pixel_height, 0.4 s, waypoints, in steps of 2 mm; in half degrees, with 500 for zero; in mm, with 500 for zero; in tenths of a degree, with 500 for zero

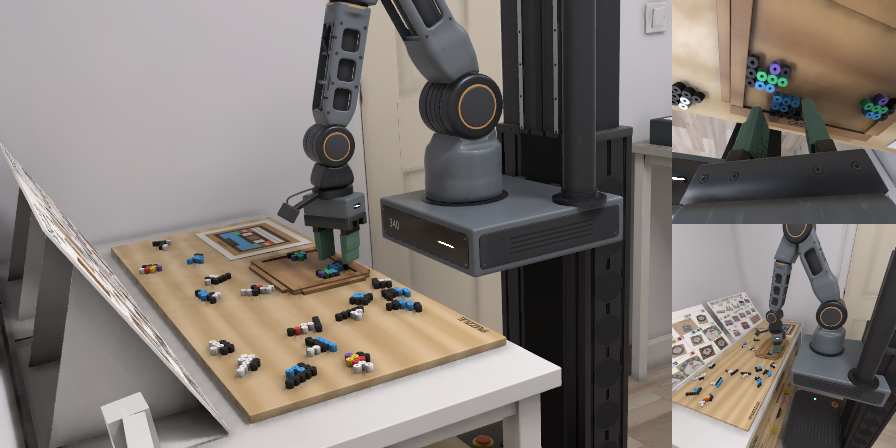R -28 382 1264, 0 100 0, -80 0 60, 41. Base. Camera 1208, -2 25 97, 100 8 0

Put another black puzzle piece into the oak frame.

R357253420500451500500
